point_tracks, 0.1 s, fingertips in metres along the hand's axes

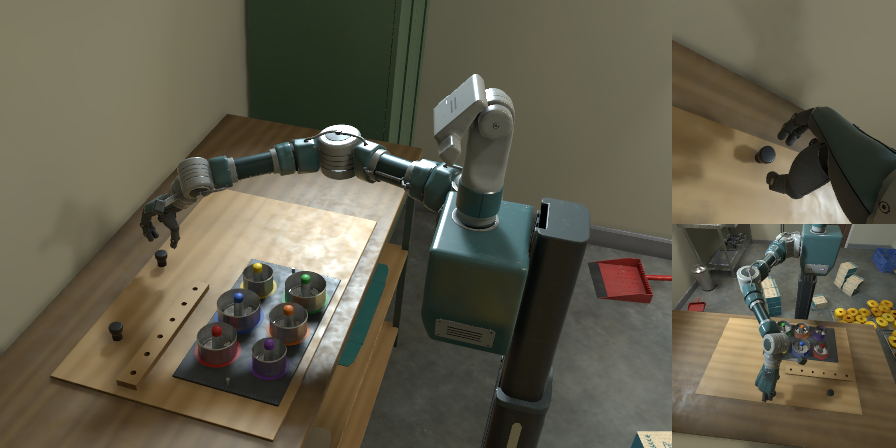R -407 35 1737, -3 82 57, -86 -31 40, 46, tips 15 16 124, 24 77 125, 7 77 125, -10 40 66, -21 39 60. Base. Camera 1135, 4 -82 -58
0: (156.5, 195.1, 1.669)
1: (173.0, 242.5, 1.724)
2: (151.3, 233.5, 1.751)
3 thumb: (0.015, 0.016, 0.124)
4 index: (0.024, 0.077, 0.125)
5 middle: (0.007, 0.077, 0.125)
6 ring: (-0.010, 0.040, 0.066)
7 little: (-0.021, 0.039, 0.060)
base: (0.000, 0.000, 0.000)

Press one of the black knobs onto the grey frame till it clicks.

0: (153.9, 201.1, 1.682)
1: (169.8, 247.9, 1.739)
2: (148.4, 238.7, 1.764)
4 index: (0.024, 0.078, 0.125)
5 middle: (0.006, 0.077, 0.125)
6 ring: (-0.010, 0.041, 0.066)
